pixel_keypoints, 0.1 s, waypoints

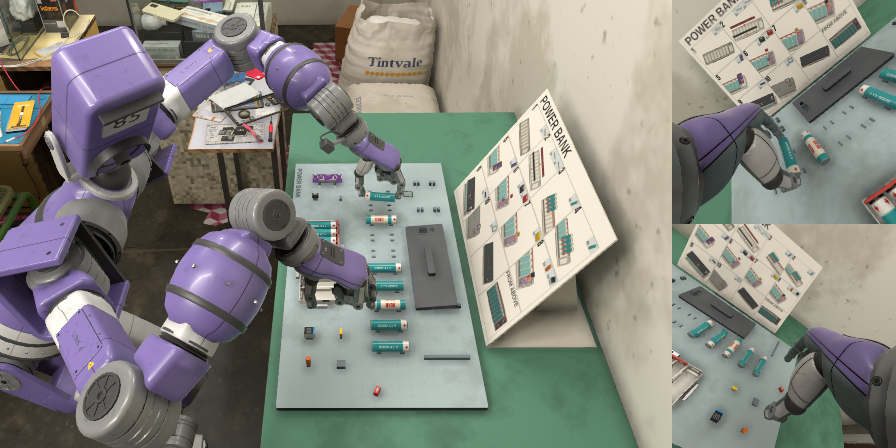R 9 120 973, 1 74 68, 100 0 -1, 51, tips 15 2 124, 15 92 126, 6 44 75, -10 41 66. L 91 -66 1322, 0 73 68, -99 -7 7, 39, tips 15 -11 124, 15 -86 125, 7 -44 68, -10 -40 60. Base. Camera 911, -1 -73 -68

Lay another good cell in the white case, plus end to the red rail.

R504531499t500500501i500500500m500500500r500500500 L537386482524450489543461480t501486498i501514499m500500496r500500499 B500499500
